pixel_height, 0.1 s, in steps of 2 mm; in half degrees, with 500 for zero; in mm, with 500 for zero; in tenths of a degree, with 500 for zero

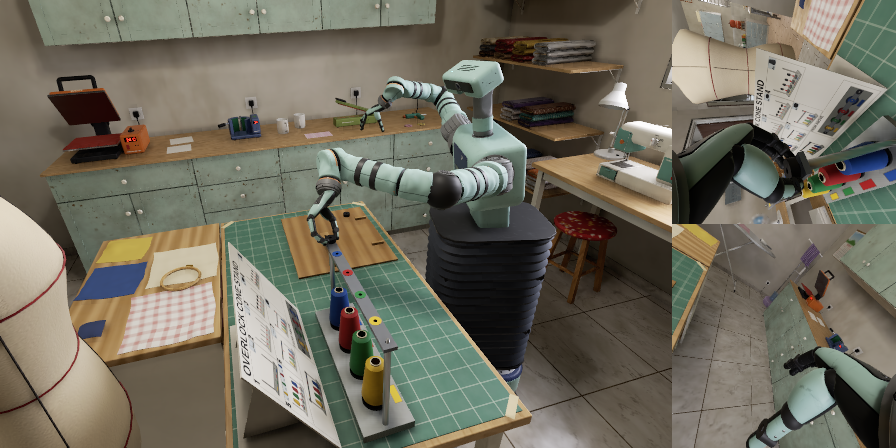R 141 466 1711, 0 100 0, -89 0 45, 81, tips 13 -10 103, 18 89 104, 3 90 105. L -36 492 823, 40 76 -51, 78 0 62, 20, tips 13 -22 104, 20 -55 105, 5 -54 104. Base. Camera 1607, -2 48 88, 100 4 0

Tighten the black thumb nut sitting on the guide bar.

R371128571 L329238557500508500485t503472489i498516495m499512495 B500500500
